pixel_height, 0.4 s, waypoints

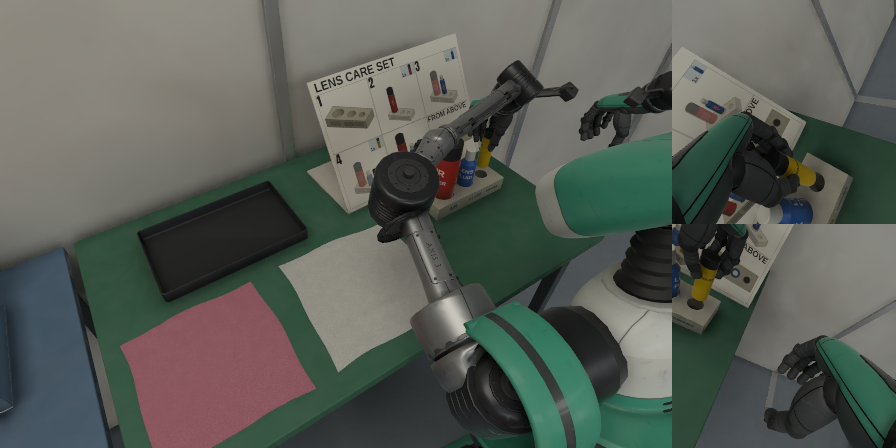R 545 562 781, -1 100 0, -35 0 94, 46, tips 15 16 124, 21 77 125, 4 77 125, -12 77 122, -28 79 109. L 330 582 825, -1 100 1, -3 1 -100, 19, tips 15 -29 124, 21 -62 125, 4 -63 125, -12 -57 122, -28 -59 109. Base. Camera 707, -2 71 70, 100 3 0

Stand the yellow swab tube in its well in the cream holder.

R598141145500500500501t500499500i500500500m500499500r500500500l500500500 L487145110500500500485t501480494i499514495m500506498r500500500 B500500500
